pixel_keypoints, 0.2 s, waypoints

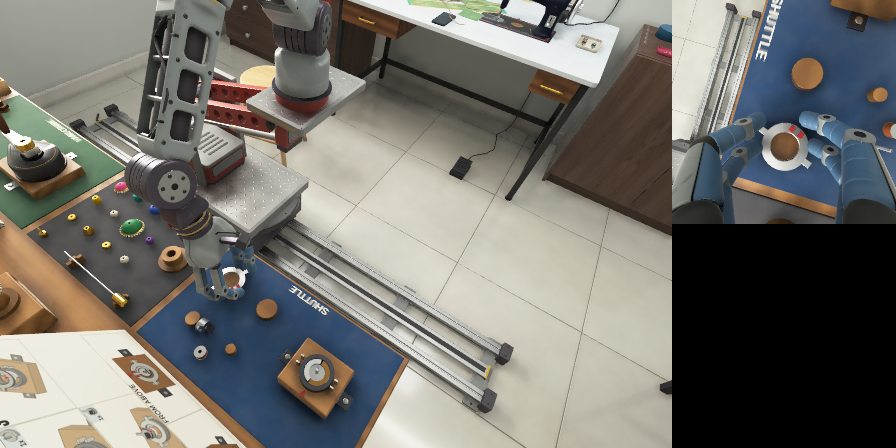R -193 107 686, 25 68 69, -29 73 -62, 36, tips 18 -27 145, 18 25 144, -18 35 146, -18 -34 146. Camera 1426, 9 -63 -77

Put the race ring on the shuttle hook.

R369518490403570478398585506t500505498i500492497m500481494r500518494
